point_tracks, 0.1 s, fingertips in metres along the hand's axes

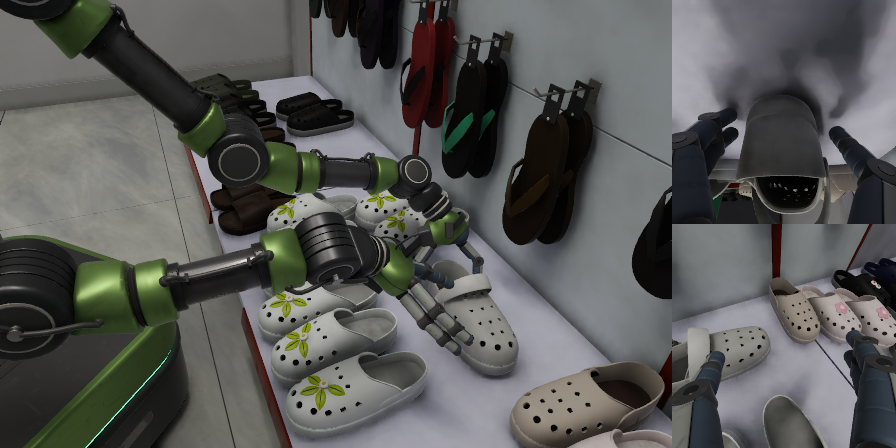R 172 127 762, 80 57 20, -9 45 -89, 126, tips 0 -75 146, 12 74 147, -12 74 147. L 226 126 1030, 6 100 8, 100 -6 -2, 99, tips 0 59 145, 12 -58 147, -12 -58 147. Camera 865, 1 -82 -57
0: (387.7, 264.0, 0.737)
1: (445.0, 281.2, 0.827)
2: (456.2, 339.7, 0.697)
3 thumb: (0.000, -0.075, 0.146)
4 index: (0.012, 0.074, 0.147)
5 middle: (-0.012, 0.074, 0.147)
10: (444.6, 226.1, 1.020)
11: (476.6, 283.5, 1.029)
12: (417.4, 286.7, 1.031)
13 thumb: (0.000, 0.059, 0.145)
14 index: (0.012, -0.058, 0.147)
15 middle: (-0.012, -0.058, 0.147)

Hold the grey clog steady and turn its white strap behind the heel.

0: (387.7, 264.1, 0.737)
1: (444.9, 281.3, 0.827)
2: (456.2, 339.8, 0.697)
10: (444.5, 226.4, 1.021)
11: (476.2, 283.9, 1.029)
12: (417.6, 287.0, 1.031)
13 thumb: (0.000, 0.056, 0.145)
14 index: (0.012, -0.056, 0.147)
15 middle: (-0.012, -0.056, 0.147)
